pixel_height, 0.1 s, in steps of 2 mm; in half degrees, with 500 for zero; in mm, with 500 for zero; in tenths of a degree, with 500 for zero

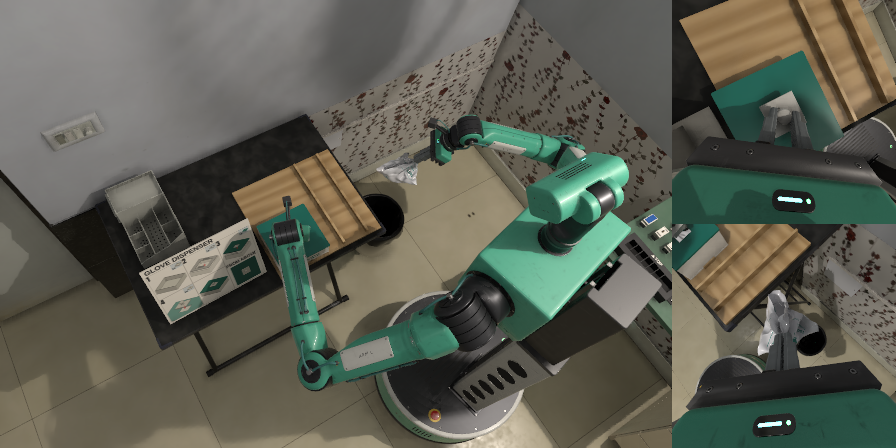R 364 1479 981, -58 82 3, 7 1 100, 2. L -34 1542 737, 5 88 47, 100 -1 -9, 20. Base. Camera 2383, 6 89 44, 100 -6 0

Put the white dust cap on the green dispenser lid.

R417157452500500500501 L292231418500500500480 B500500500
